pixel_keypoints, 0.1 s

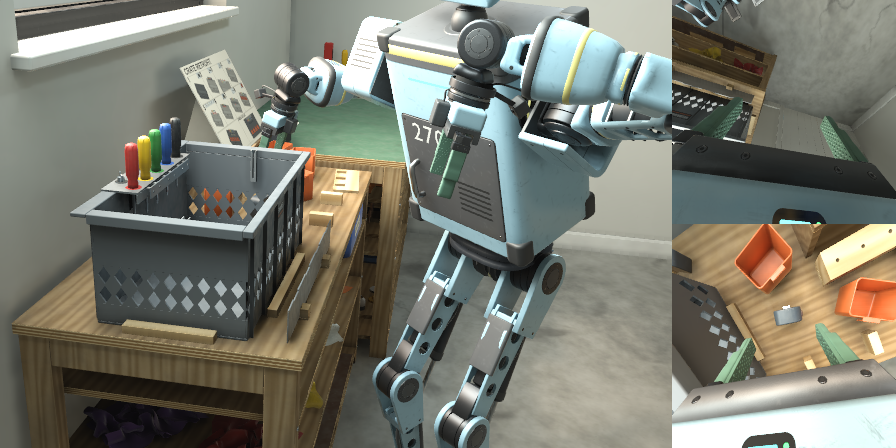R -176 -189 1897, -31 84 45, 39 -32 86, 85. L 164 -72 1106, -26 90 35, -3 35 -93, 110. Base. Camera 703, 5 -93 -36

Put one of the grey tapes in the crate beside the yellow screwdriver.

R447363516425431515442416515 L629319500609450500600413500 B500500500
